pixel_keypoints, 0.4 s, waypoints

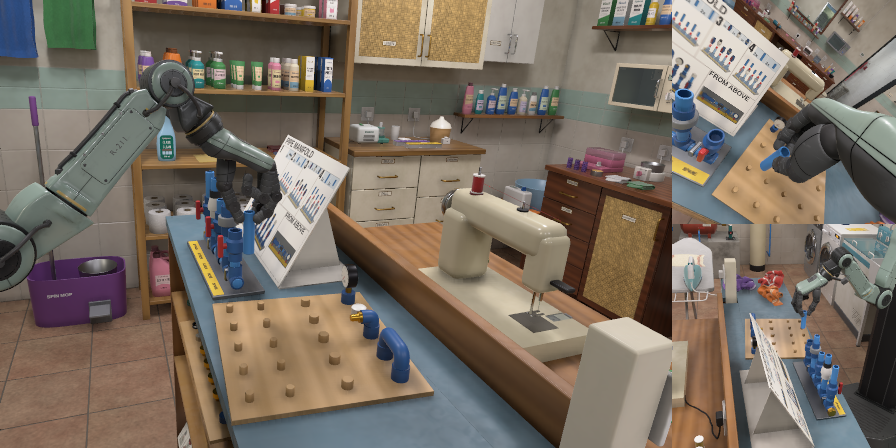R -160 -19 943, -2 94 33, 93 -11 35, 11, tips 19 40 148, 31 69 150, 8 71 150, -13 52 67. Camera 500, 6 -95 -32

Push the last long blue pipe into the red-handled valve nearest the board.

R398352574397444574406443570t502519494i498490497m499491496r500500500
